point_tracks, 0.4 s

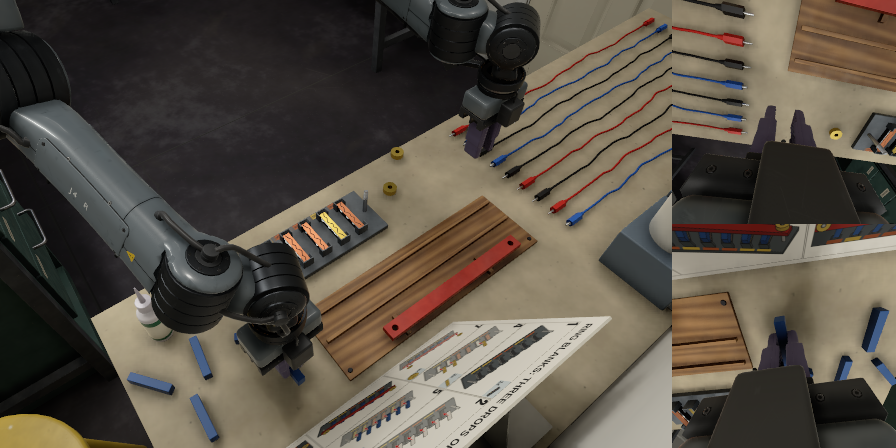R -67 191 689, 1 61 79, -76 51 -39, 11. L 249 -137 863, 0 61 80, -80 48 -36, 22. Base. Camera 710, 0 -60 -80
0: (278.0, 320.9, 0.594)
1: (295.3, 353.7, 0.695)
2: (277.4, 367.6, 0.682)
10: (496.1, 87.0, 0.767)
11: (469.9, 149.0, 0.855)
12: (486.7, 138.9, 0.870)
base: (0.000, 0.000, 0.000)

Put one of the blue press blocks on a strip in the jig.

0: (285.0, 260.5, 0.627)
1: (297.7, 302.3, 0.726)
2: (286.5, 310.0, 0.718)
10: (496.2, 87.0, 0.767)
11: (470.0, 149.0, 0.855)
12: (486.9, 138.9, 0.870)
